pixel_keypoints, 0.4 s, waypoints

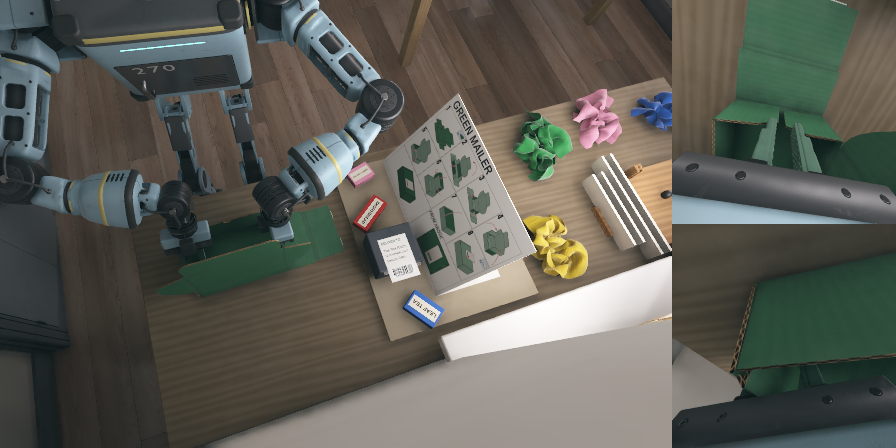R -362 108 1077, 1 78 63, 94 -23 27, 31. L -143 29 1071, -6 40 91, 32 87 -36, 20. Base. Camera 1095, 7 -36 -93

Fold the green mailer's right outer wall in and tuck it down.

R346511504351566506364561502 L441489507446530506442505508 B500500500
